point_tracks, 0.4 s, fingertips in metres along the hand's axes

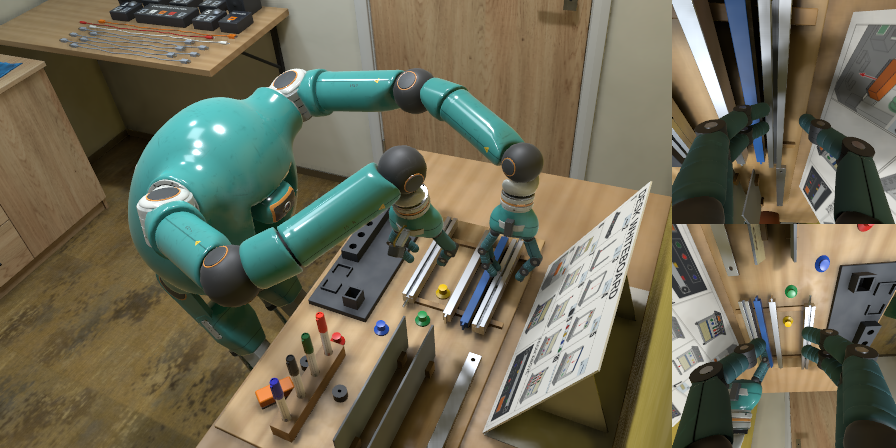R 159 55 1101, 26 57 78, -86 -22 46, 39, tips 0 -29 146, 12 27 147, -12 27 147. L 339 92 1236, 2 86 51, 86 24 -44, 32, tips 0 26 146, 12 -23 147, -12 -24 146. Base. Camera 980, -14 -75 -65
0: (413.8, 214.3, 1.008)
1: (440.7, 258.3, 1.087)
2: (409.6, 250.1, 1.114)
3 thumb: (0.000, -0.029, 0.146)
4 index: (0.012, 0.027, 0.147)
5 middle: (-0.012, 0.027, 0.147)
10: (513.6, 217.0, 1.175)
11: (519.5, 273.0, 1.224)
12: (493.4, 265.9, 1.247)
13 thumb: (0.000, 0.026, 0.146)
14 index: (0.012, -0.023, 0.147)
15 middle: (-0.012, -0.024, 0.146)
base: (0.000, 0.000, 0.000)

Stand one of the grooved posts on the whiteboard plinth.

0: (414.9, 214.8, 1.007)
1: (441.9, 258.8, 1.086)
2: (410.4, 250.4, 1.114)
4 index: (0.012, 0.028, 0.147)
5 middle: (-0.012, 0.028, 0.147)
10: (509.1, 217.4, 1.181)
11: (516.5, 273.7, 1.228)
12: (488.7, 266.2, 1.253)
14 index: (0.012, -0.030, 0.151)
